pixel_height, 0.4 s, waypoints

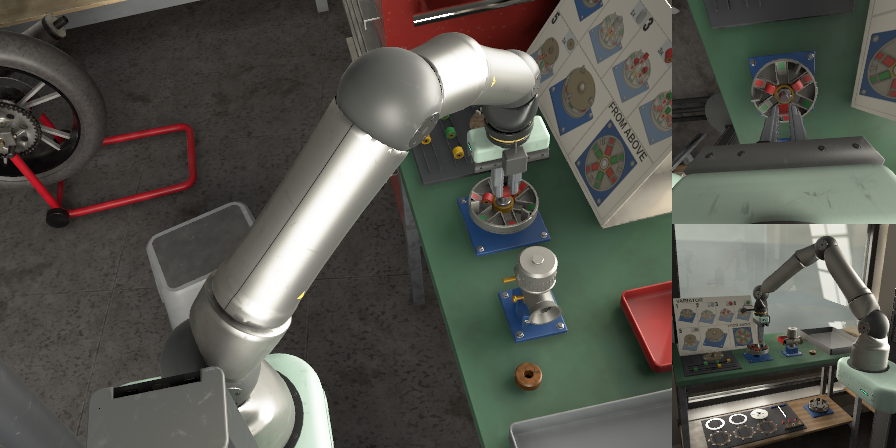R 137 947 805, 0 100 1, 99 0 16, 13. Base. Camera 1042, -11 78 62, 99 14 0

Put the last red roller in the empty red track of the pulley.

R508200075499499501487 B500500500
